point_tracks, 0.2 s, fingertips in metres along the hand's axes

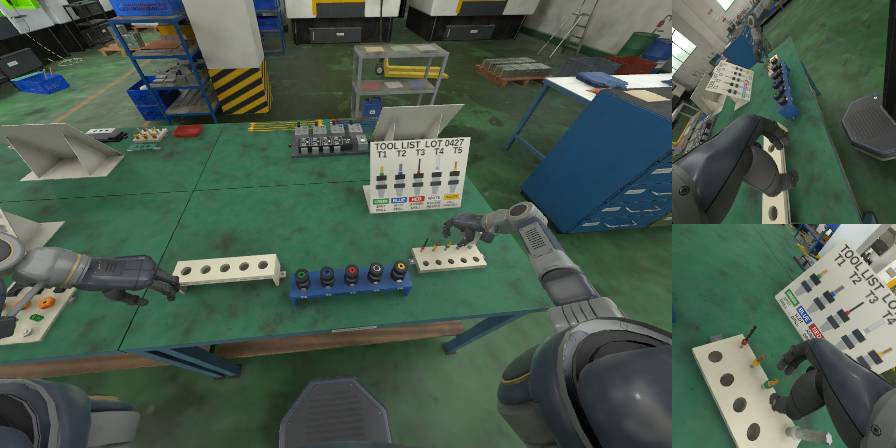R 424 54 804, -1 65 76, -57 -63 53, 36, tips 15 21 124, 24 72 125, 6 72 125, -10 40 66, -21 39 60. L -399 164 499, 0 64 77, -94 26 -22, 40, tips 15 -19 124, 24 -74 125, 7 -74 125, -10 -40 66, -21 -39 60. Base. Camera 743, 0 -64 -77
0: (468.5, 215.5, 0.713)
1: (459.8, 243.2, 0.790)
2: (446.5, 232.8, 0.819)
3 thumb: (0.015, 0.021, 0.124)
4 index: (0.024, 0.072, 0.125)
5 middle: (0.006, 0.072, 0.125)
6 ring: (-0.010, 0.040, 0.066)
7 little: (-0.021, 0.039, 0.060)
10: (115.1, 270.7, 0.407)
11: (140.4, 301.1, 0.492)
12: (170.4, 292.3, 0.505)
13 thumb: (0.015, -0.019, 0.124)
14 index: (0.024, -0.074, 0.125)
15 middle: (0.007, -0.074, 0.125)
16 ring: (-0.010, -0.040, 0.066)
17 little: (-0.021, -0.039, 0.060)
base: (0.000, 0.000, 0.000)

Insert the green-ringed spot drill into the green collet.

0: (467.7, 216.3, 0.715)
1: (459.1, 243.8, 0.792)
2: (446.1, 233.6, 0.822)
3 thumb: (0.015, 0.023, 0.124)
4 index: (0.024, 0.071, 0.125)
5 middle: (0.006, 0.070, 0.125)
10: (115.0, 270.8, 0.407)
11: (140.3, 301.2, 0.492)
12: (170.5, 292.3, 0.505)
16 ring: (-0.010, -0.041, 0.066)
17 little: (-0.021, -0.039, 0.059)
